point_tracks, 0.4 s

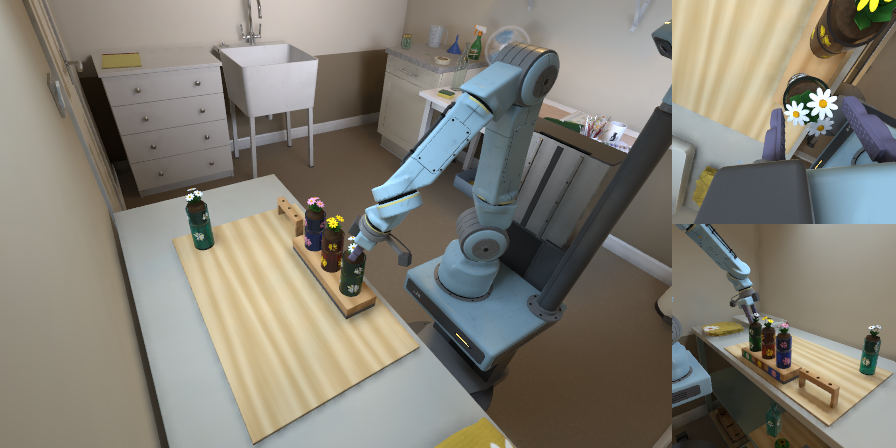R 43 69 828, -39 63 67, 35 -57 74, 58. Base. Camera 762, 6 -78 -62
0: (378.5, 219.9, 0.748)
1: (348.2, 264.5, 0.799)
2: (358.8, 243.0, 0.857)
base: (0.000, 0.000, 0.000)

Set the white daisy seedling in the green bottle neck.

0: (396.4, 190.3, 0.694)
1: (361.7, 242.1, 0.740)
2: (373.7, 217.3, 0.808)
